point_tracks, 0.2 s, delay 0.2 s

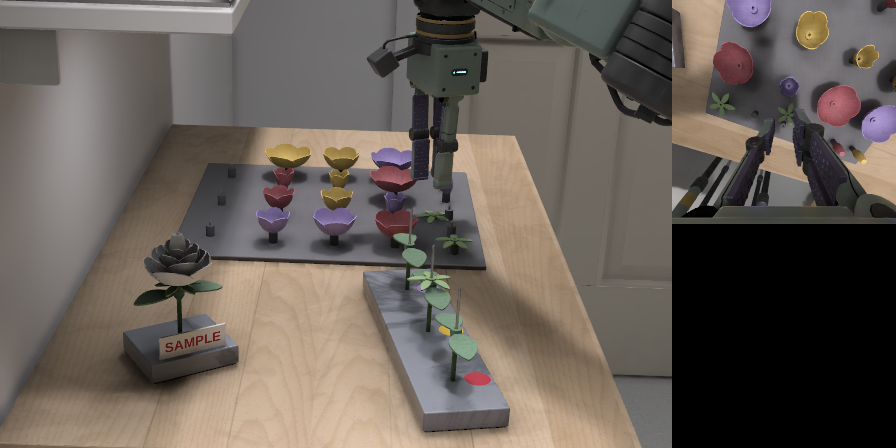R 114 -63 1263, -2 93 37, -33 -36 87, 23. Base. Camera 1327, 3 -93 -37
0: (442.1, 62.3, 1.218)
1: (443.6, 172.8, 1.244)
2: (428.1, 160.9, 1.282)
base: (0.000, 0.000, 0.000)

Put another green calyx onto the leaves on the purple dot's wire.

0: (442.2, 62.2, 1.218)
1: (448.1, 176.1, 1.234)
2: (424.0, 157.7, 1.292)
